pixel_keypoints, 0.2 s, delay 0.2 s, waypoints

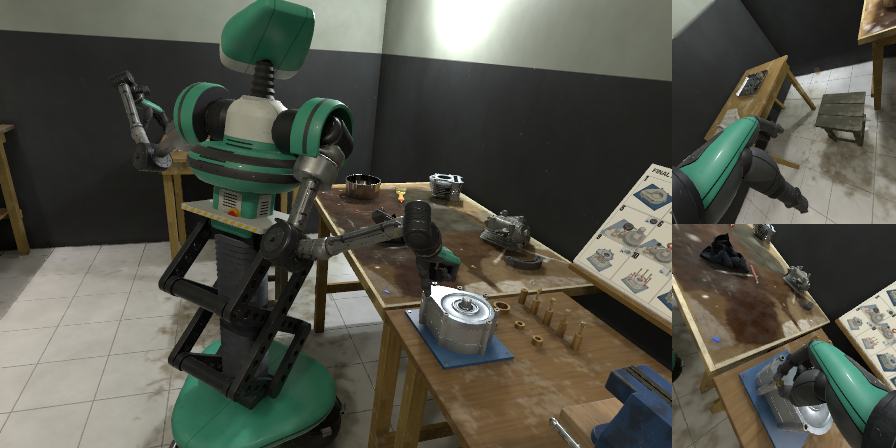R 201 141 922, -5 91 41, 70 -27 67, 0, tips 7 40 124, 23 53 125, 6 45 70, -10 41 62, -21 41 55. L -706 -360 1639, -6 92 39, -50 32 -81, 96, tips 15 12 123, 21 -106 124, 4 -106 125, -13 -107 122, -28 -104 102. Base. Camera 581, 6 -92 -39

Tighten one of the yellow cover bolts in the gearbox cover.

R597521500586596498593590502t509504498i497495498m500500499r500500500l500500500 L317315500308365500333359500 B500500500
